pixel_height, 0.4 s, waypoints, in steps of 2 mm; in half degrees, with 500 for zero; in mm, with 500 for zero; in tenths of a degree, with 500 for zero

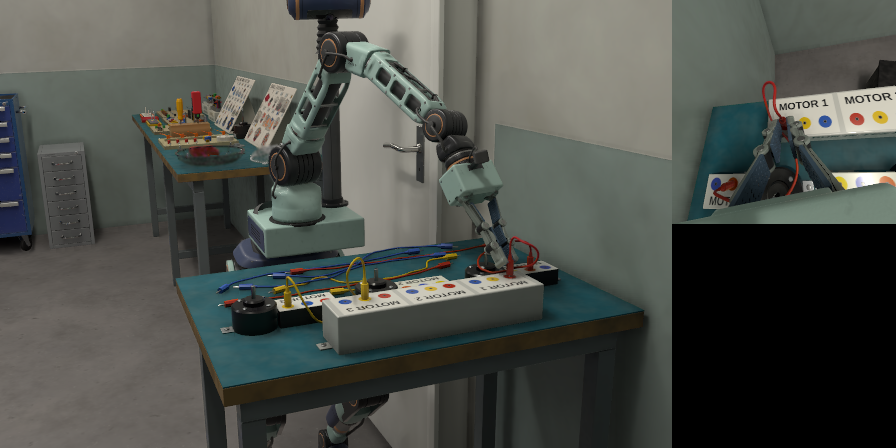R 297 408 1265, 31 77 -55, -87 0 -49, 11. Base. Camera 1333, -1 26 97, 100 2 0

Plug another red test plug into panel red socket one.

R502263453503500502489 B500500500
